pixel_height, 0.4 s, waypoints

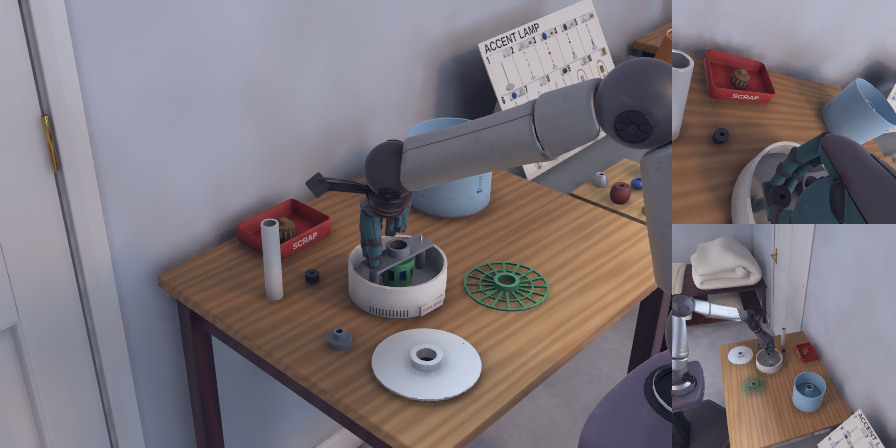R 39 772 1186, -3 100 -1, -1 1 100, 16, tips 13 31 124, 24 60 125, 7 63 125, -10 43 56, -22 42 50. Base. Camera 867, -1 52 86, 100 2 0

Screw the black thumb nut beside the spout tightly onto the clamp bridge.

R372254095499514499485t508523492i498490497m499487494r500500500l500500500 B500500500
